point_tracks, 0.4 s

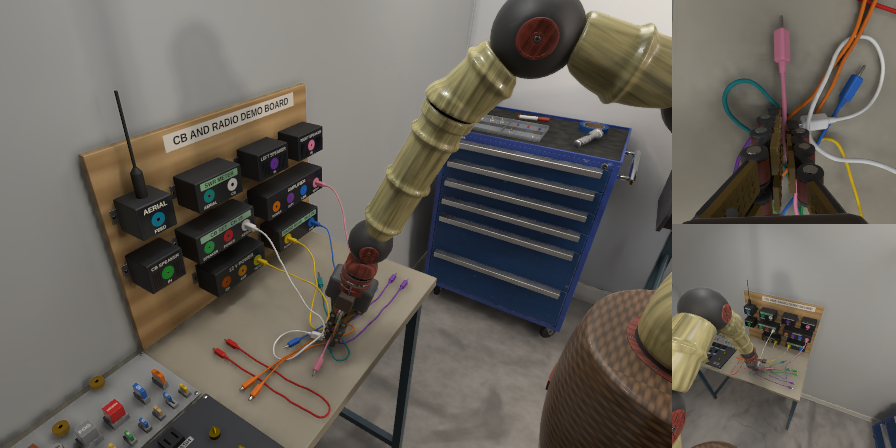R -6 242 968, -25 76 60, -91 -40 12, 1. Camera 743, 1 -86 -52
0: (346.7, 296.8, 0.896)
1: (336.5, 334.5, 0.967)
2: (327.9, 330.4, 0.970)

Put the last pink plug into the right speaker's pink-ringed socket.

0: (346.7, 297.9, 0.896)
1: (336.3, 335.4, 0.967)
2: (327.9, 331.4, 0.970)
